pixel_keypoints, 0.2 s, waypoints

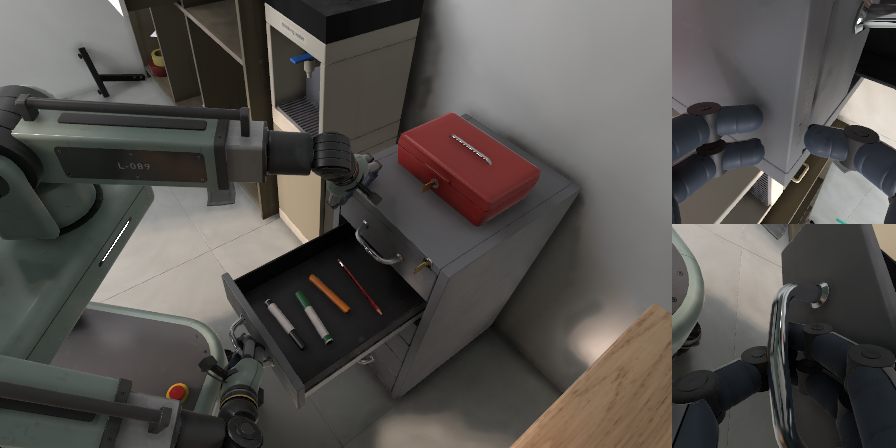R -181 240 829, -16 -31 94, 67 -73 -13, 0, tips 0 0 141, 12 1 144, -12 -4 141. L 44 -79 900, 21 12 97, -69 72 6, 23, tips 0 20 129, 12 -20 131, -12 -19 131. Camera 810, 5 -67 -74

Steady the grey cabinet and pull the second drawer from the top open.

R400743492400687493407676493t500524483i500479486m500484490 L510426504511457504527433504t500499500i500499503m500500500
